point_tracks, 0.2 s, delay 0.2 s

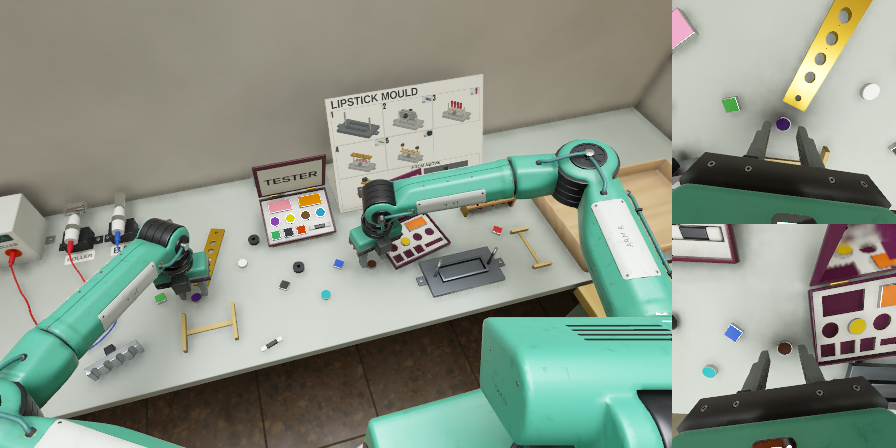R 88 82 1006, 0 61 79, 89 -36 28, 42. L -325 156 953, 0 61 80, 98 -17 13, 38. Base. Camera 886, 0 -61 -80
0: (375.3, 227.1, 0.911)
1: (360.1, 261.9, 0.997)
2: (382.2, 252.0, 1.015)
10: (176.9, 263.4, 0.857)
11: (205.6, 288.7, 0.957)
12: (179.9, 293.6, 0.949)
base: (0.000, 0.000, 0.000)

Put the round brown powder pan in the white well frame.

0: (375.3, 229.4, 0.918)
1: (361.6, 263.1, 1.006)
2: (380.8, 254.5, 1.021)
10: (176.9, 263.4, 0.858)
11: (205.5, 288.8, 0.957)
12: (179.8, 293.7, 0.949)
